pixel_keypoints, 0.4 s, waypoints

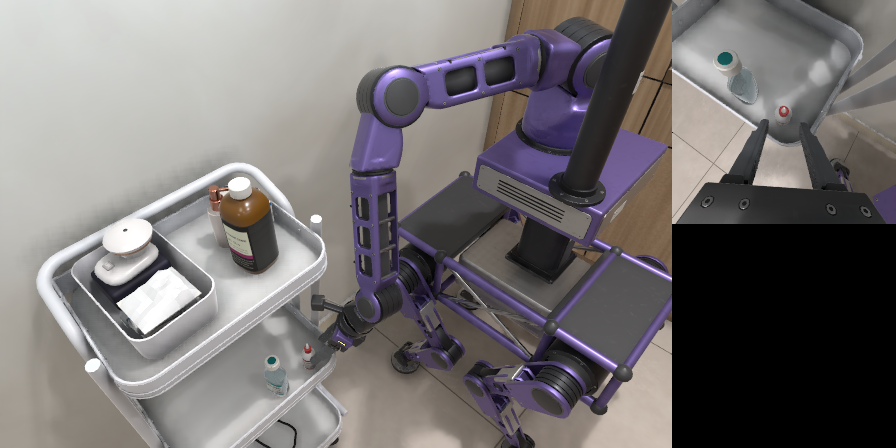R -34 268 1021, -46 54 71, 31 -65 69, 44. Camera 1404, -5 -73 -69

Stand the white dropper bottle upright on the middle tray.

R554664467515714466525670471
